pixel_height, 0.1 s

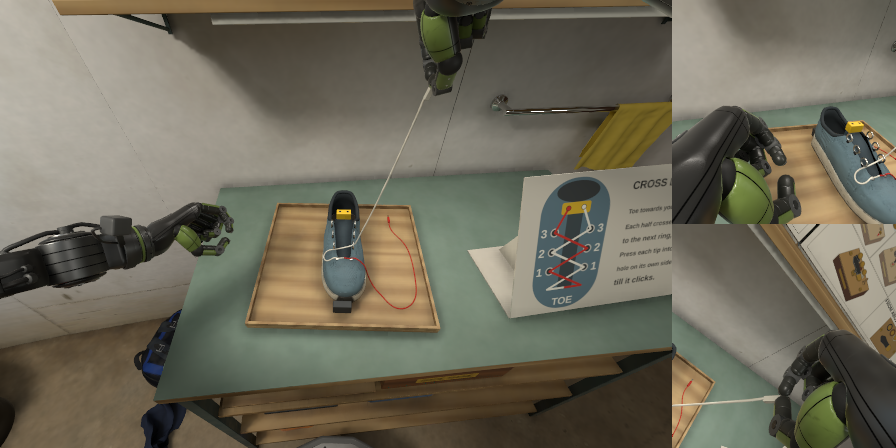R 118 119 352, 24 94 24, -1 -24 97, 0, tips 17 37 107, 19 52 109, 7 45 62, -10 44 55, -22 42 50. L -198 398 360, 75 65 13, -2 21 -98, 3, tips 17 -34 106, 18 -60 108, 6 -43 74, -10 -40 66, -22 -39 59. Base. Camera 574, 0 71 71, 100 0 0

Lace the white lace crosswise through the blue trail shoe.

R389078459499502494500t502511493i502490494m500500501r500499500l501500500 L231237175500500500501t500500500i500500500m500500500r500500500l500500500 B500500500
